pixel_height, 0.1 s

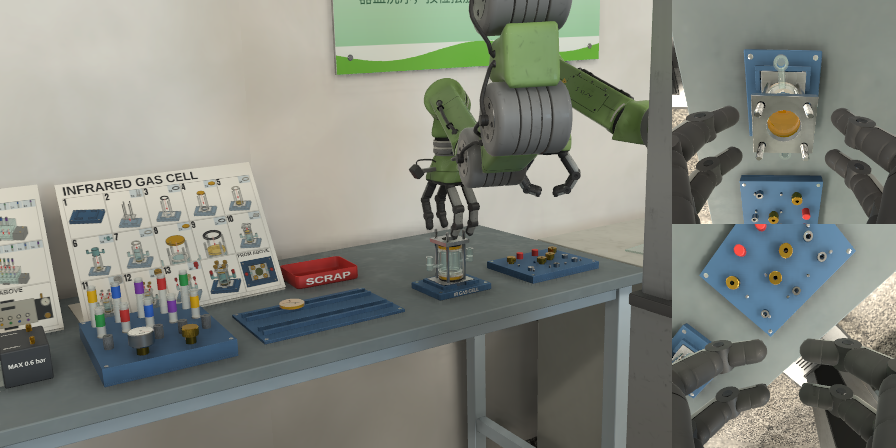R 425 288 1480, 0 100 0, 95 0 -30, 22, tips 19 -19 131, 18 19 131, -18 19 131, -18 -19 131. L 215 333 1445, 0 100 1, -45 -1 89, 70, tips 19 43 146, 18 -42 147, -18 -42 147, -18 43 146. Base. Camera 467, -1 21 98, 100 5 0

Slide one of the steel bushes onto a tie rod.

R546195180500500500499t500500500i500500500m500501501r500500500 L439212164500500500504t500502500i500497500m500497500r500503500 B500500500
